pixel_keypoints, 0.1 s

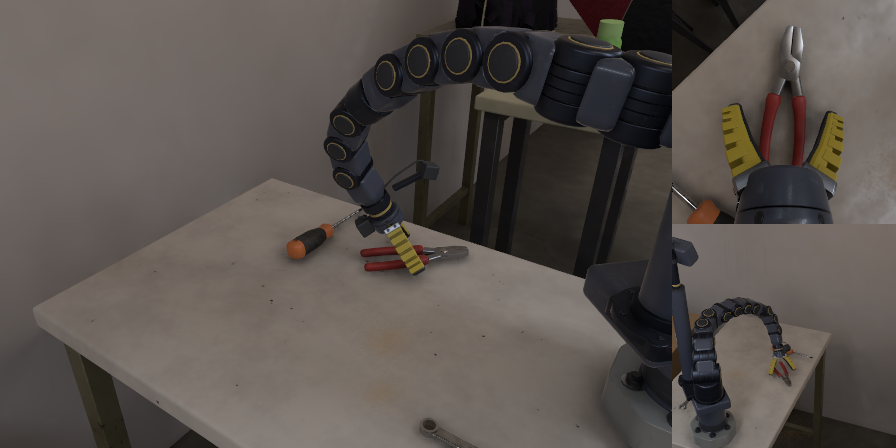R 117 42 939, 53 71 46, 12 48 -87, 73. Camera 526, -1 -87 -50

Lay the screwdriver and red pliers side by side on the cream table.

R535456500568525482576551519
